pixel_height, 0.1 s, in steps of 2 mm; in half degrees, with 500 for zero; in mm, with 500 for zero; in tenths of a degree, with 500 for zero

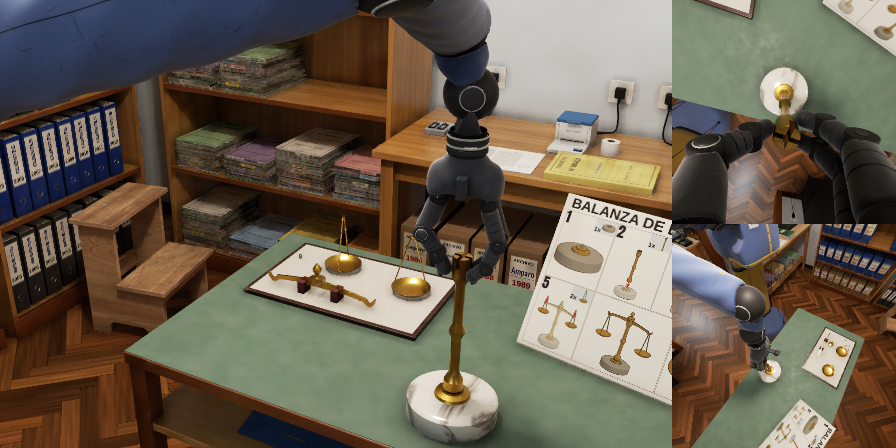R 188 540 1038, 0 100 -3, 96 -1 -29, 24, tips 0 -24 176, 15 23 178, -15 22 178. Base. Camera 1670, 0 41 91, 100 0 0

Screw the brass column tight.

R459263565500512499482t500509497i500493498m500492498 B500500500
